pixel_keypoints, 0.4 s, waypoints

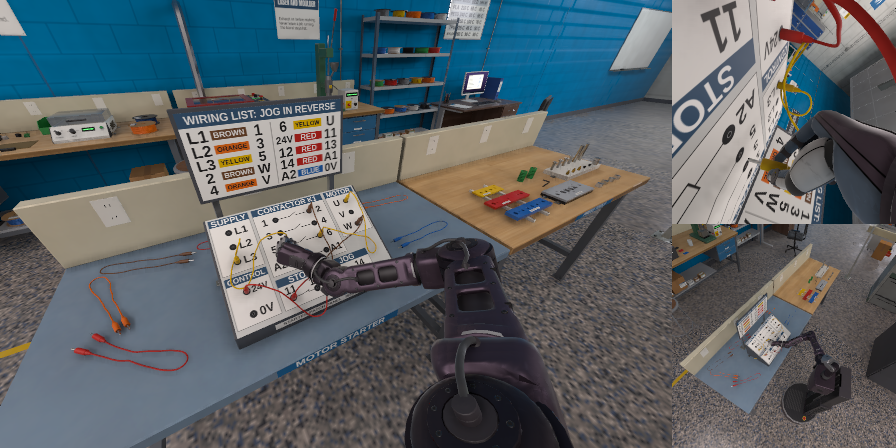R -137 49 679, -29 -53 79, -94 2 -33, 3, tips 12 27 104, 14 47 106, 6 38 53, -8 36 47, -18 35 43. Base. Head -43 35. Camera 608, 0 -82 -58

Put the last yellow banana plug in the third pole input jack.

R456572511452527507446527511t501510497i502489496m500500500r500500501l500500501 E501500
